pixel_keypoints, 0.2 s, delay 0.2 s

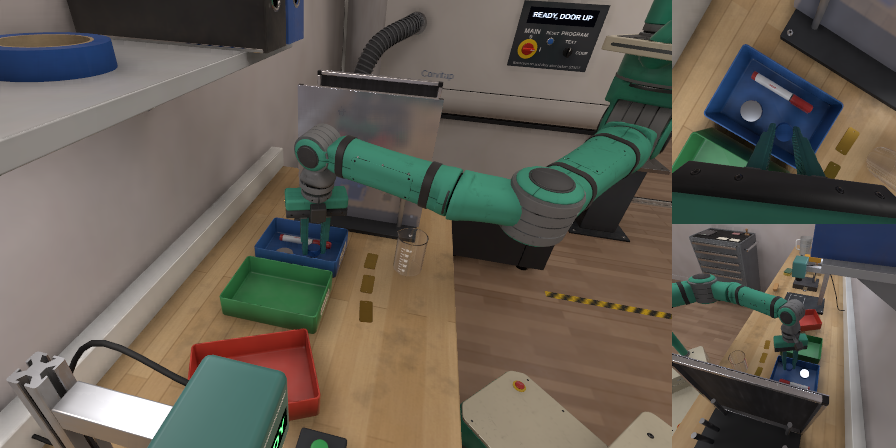R -53 56 894, -7 73 68, 99 -5 16, 31. Camera 588, 4 -83 -55

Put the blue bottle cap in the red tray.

R476468413468530422477529420
